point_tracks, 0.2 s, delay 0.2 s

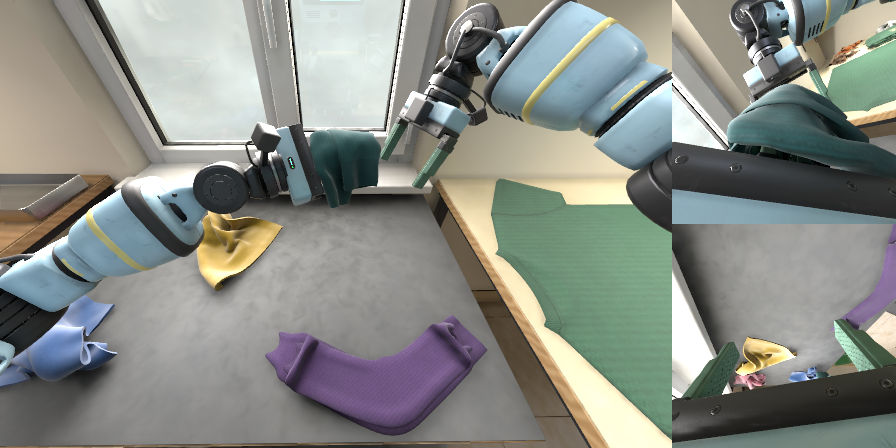R 130 -114 443, -40 77 50, 37 63 -68, 108. L 29 -121 373, 93 -32 20, 32 95 0, 4. Base. Head 0 43. Camera 609, 0 -73 -68
0: (438.9, 102.7, 0.384)
1: (383.8, 152.0, 0.487)
2: (421.0, 181.9, 0.400)
10: (282.1, 169.5, 0.349)
11: (354.7, 157.0, 0.373)
12: (350.0, 143.4, 0.373)
base: (0.000, 0.000, 0.000)
head: (-0.001, 0.750)

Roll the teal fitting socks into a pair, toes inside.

0: (439.0, 102.5, 0.383)
1: (383.8, 151.9, 0.486)
2: (421.0, 181.8, 0.400)
10: (282.6, 173.7, 0.353)
11: (354.4, 159.7, 0.375)
12: (349.9, 150.1, 0.380)
